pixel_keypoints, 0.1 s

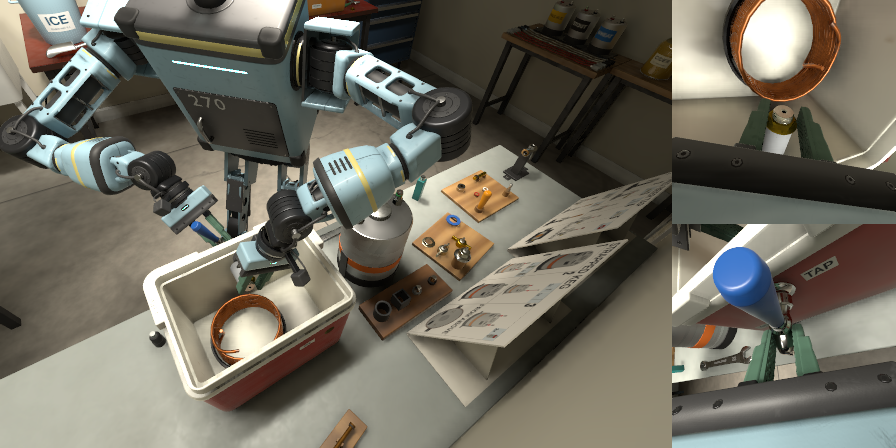R -267 39 768, 61 74 29, -76 65 -5, 20. L -178 127 689, -47 68 57, -73 6 -68, 32. Base. Camera 1542, 6 -65 -76

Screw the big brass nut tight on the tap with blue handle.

R351463504390520504383528504 L430536491399595496427584505 B500500500
